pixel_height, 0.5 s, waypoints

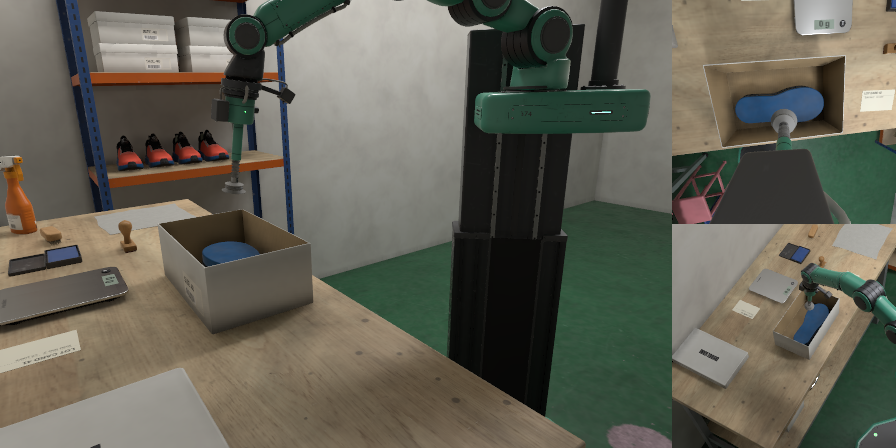R -199 175 832, -16 99 2, -55 -10 83, 40. Camera 370, -1 28 96, 100 3 0

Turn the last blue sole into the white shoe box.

R234189197
